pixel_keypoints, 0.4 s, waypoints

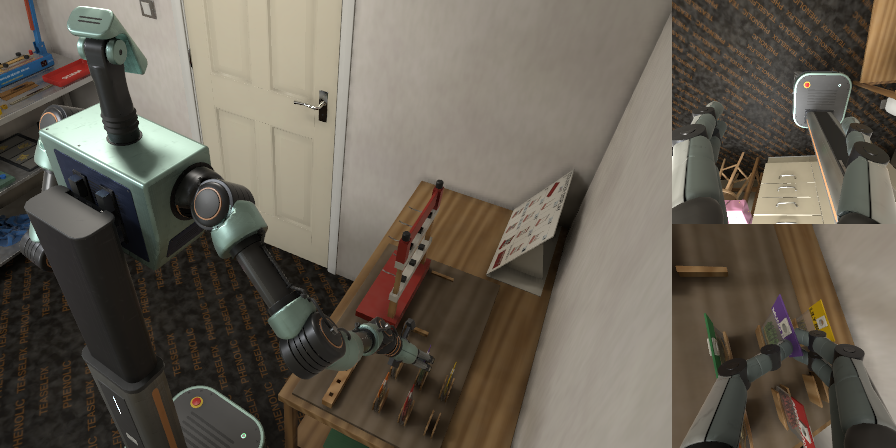R 231 372 1404, 59 44 68, 70 14 -70, 0, tips 0 1 141, 12 16 147, -12 16 147. L -566 38 1641, -9 73 68, 81 45 -38, 126, tips 0 75 145, 12 -74 147, -12 -74 147. Base. Camera 1329, 5 -75 -66

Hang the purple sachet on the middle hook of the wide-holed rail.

R561663493583676495588681495t500504498i500495498m500496499 L316474500337533500307501500 B500500500
